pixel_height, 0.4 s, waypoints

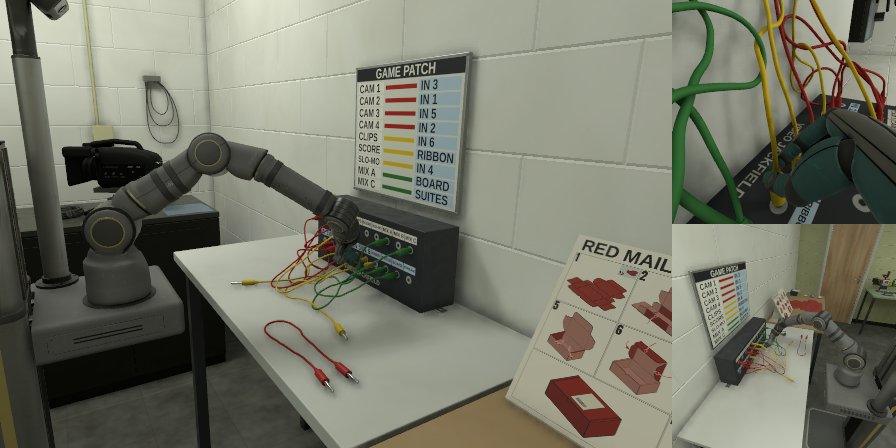R 66 387 1127, 62 74 27, -56 18 81, 0, tips 14 30 103, 14 44 104, 6 37 60. Base. Camera 459, 0 24 97, 100 -1 0

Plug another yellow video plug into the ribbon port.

R362264074500500500500t501518492i504481489m500500495 B500500500
